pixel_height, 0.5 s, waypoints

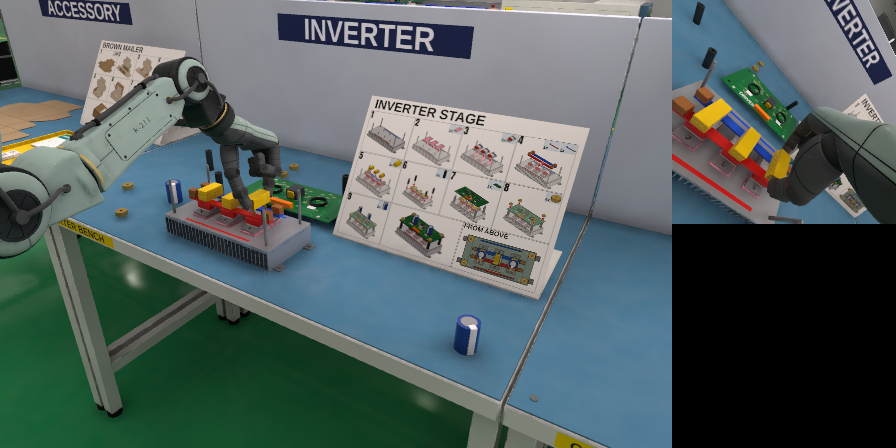R -150 401 889, 18 98 -12, 55 0 83, 27, tips 19 23 149, 20 85 150, 8 54 76, -13 52 67. Base. Camera 517, 0 46 89, 100 0 0

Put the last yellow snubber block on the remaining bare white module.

R257194113501500500485t501515497i502486497m500499501r500500500 B500500500
